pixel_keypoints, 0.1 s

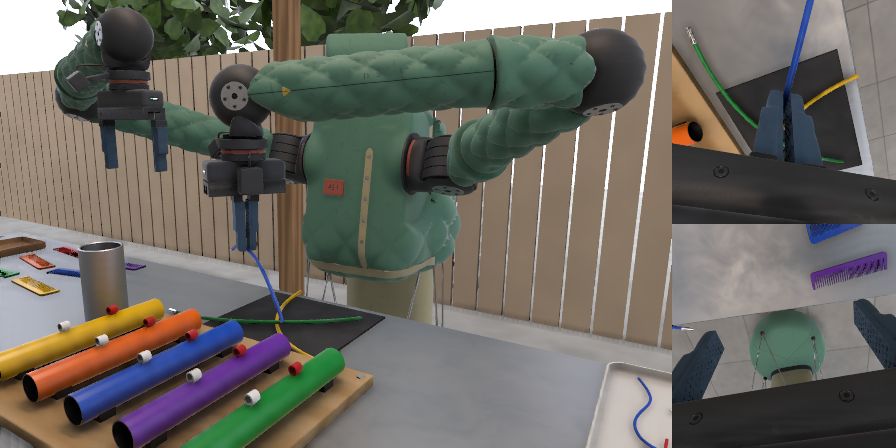R -346 -105 882, 0 98 20, -88 -9 46, 110. L -133 26 758, -1 98 21, 92 -8 39, 4. Camera 1127, 0 -98 -20

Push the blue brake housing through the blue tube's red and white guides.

R294301500327410500275406500 L408403494418524494405526495
